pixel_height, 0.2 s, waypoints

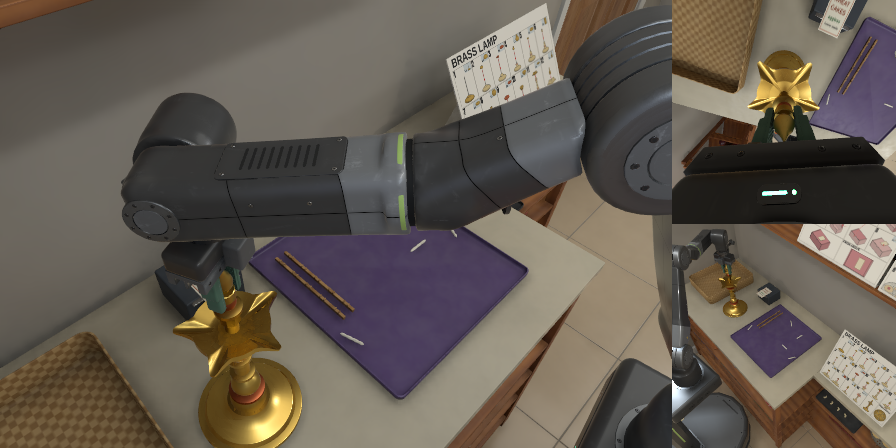R -130 521 384, 0 100 0, 37 0 93, 27. Base. Camera 835, 1 72 69, 100 -1 0

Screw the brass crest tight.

R223290315500506500474
